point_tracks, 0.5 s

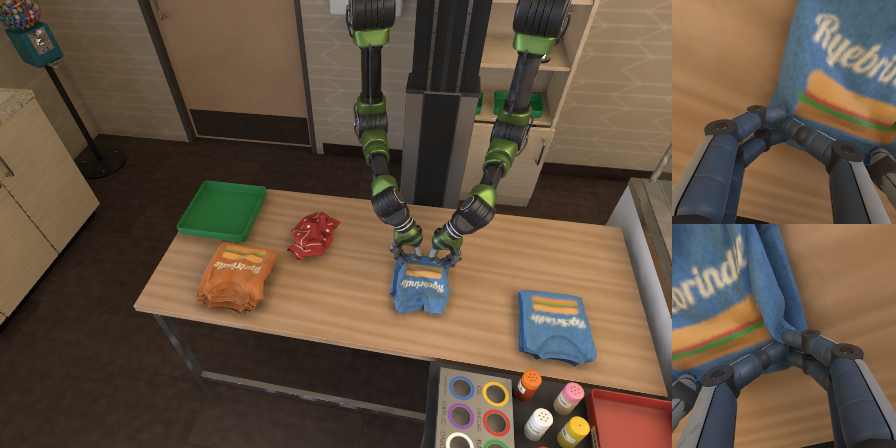R 223 111 1443, 5 68 73, -88 -32 35, 0, tips 0 -6 141, 12 6 143, -12 6 144. L 340 124 1420, 7 68 73, -100 10 1, 0, tips 0 4 141, 12 -6 144, -12 0 142. Base. Camera 1190, -6 -68 -73
0: (407.0, 232.6, 1.355)
1: (407.3, 258.5, 1.440)
2: (401.5, 256.3, 1.447)
3: (0.000, -0.006, 0.141)
4: (0.012, 0.006, 0.143)
5: (-0.012, 0.006, 0.144)
10: (446.6, 237.3, 1.332)
11: (439.3, 262.5, 1.420)
12: (445.6, 261.9, 1.420)
13: (0.000, 0.004, 0.141)
14: (0.012, -0.006, 0.144)
15: (-0.012, 0.000, 0.142)
base: (0.000, 0.000, 0.000)

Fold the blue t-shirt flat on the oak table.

0: (407.1, 227.8, 1.336)
1: (407.4, 254.3, 1.421)
2: (401.5, 252.1, 1.428)
3: (0.000, 0.014, 0.129)
4: (0.012, -0.010, 0.135)
5: (-0.012, -0.010, 0.135)
10: (447.5, 232.6, 1.313)
11: (440.1, 258.4, 1.401)
12: (446.5, 257.8, 1.401)
13: (0.000, -0.016, 0.128)
14: (0.012, 0.012, 0.135)
15: (-0.012, 0.012, 0.135)
